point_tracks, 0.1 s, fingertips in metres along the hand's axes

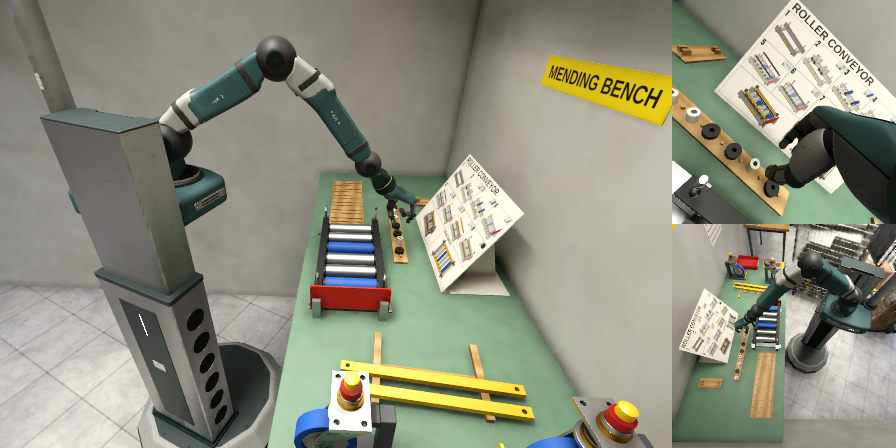R 210 -13 1087, 3 82 57, 100 -4 1, 19, tips 15 23 124, 16 70 125, 6 44 74. Base. Camera 654, 2 -86 -52
0: (403.5, 186.0, 1.019)
1: (394.3, 219.2, 1.087)
2: (406.3, 218.7, 1.087)
3 thumb: (0.015, 0.023, 0.124)
4 index: (0.016, 0.070, 0.125)
5 middle: (0.006, 0.044, 0.074)
base: (0.000, 0.000, 0.000)

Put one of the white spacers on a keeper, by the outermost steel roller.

0: (404.7, 187.6, 1.035)
1: (395.3, 221.2, 1.098)
2: (407.0, 220.4, 1.101)
5 middle: (0.006, 0.044, 0.075)
base: (0.000, 0.000, -0.001)
